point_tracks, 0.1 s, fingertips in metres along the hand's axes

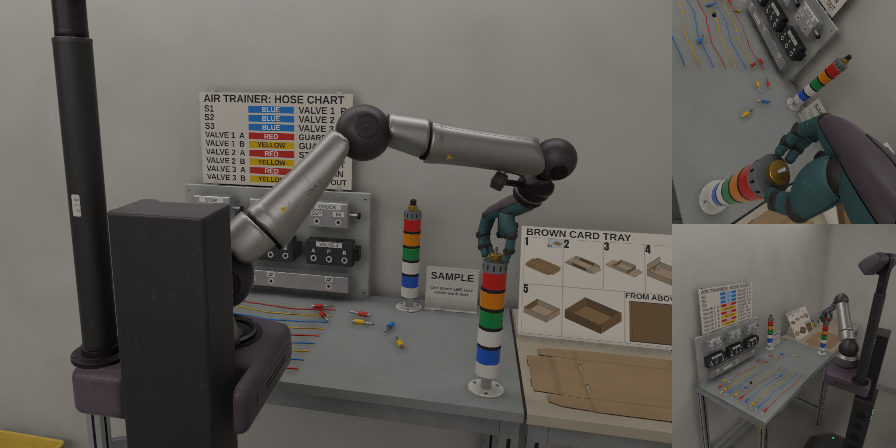R 329 61 1177, -1 97 23, -43 -22 88, 36, tips 15 21 124, 24 73 125, 6 72 125, -10 40 66, -22 39 60. Base. Camera 641, 1 -97 -24
0: (500.4, 195.3, 1.150)
1: (505.1, 256.5, 1.153)
2: (486.6, 249.3, 1.202)
3 thumb: (0.015, 0.021, 0.124)
4 index: (0.024, 0.073, 0.125)
5 middle: (0.006, 0.072, 0.125)
6 ring: (-0.010, 0.040, 0.066)
7 little: (-0.022, 0.039, 0.060)
base: (0.000, 0.000, 0.000)

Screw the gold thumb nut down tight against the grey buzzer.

0: (499.6, 195.3, 1.150)
1: (503.3, 256.2, 1.155)
2: (486.5, 249.6, 1.200)
3 thumb: (0.015, 0.025, 0.124)
4 index: (0.024, 0.068, 0.125)
5 middle: (0.007, 0.067, 0.125)
6 ring: (-0.010, 0.040, 0.065)
7 little: (-0.022, 0.039, 0.059)
